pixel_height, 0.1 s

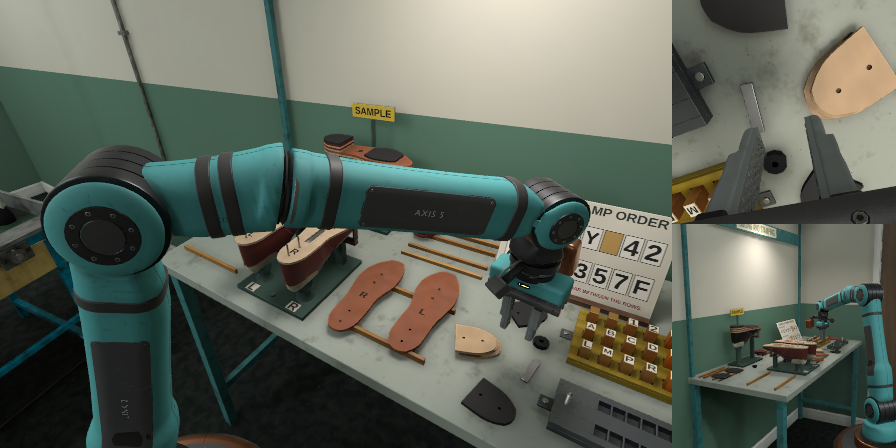R 275 517 472, 0 100 0, -72 0 69, 31. Camera 611, -4 52 85, 100 7 0

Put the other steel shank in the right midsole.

R535345064499500500500
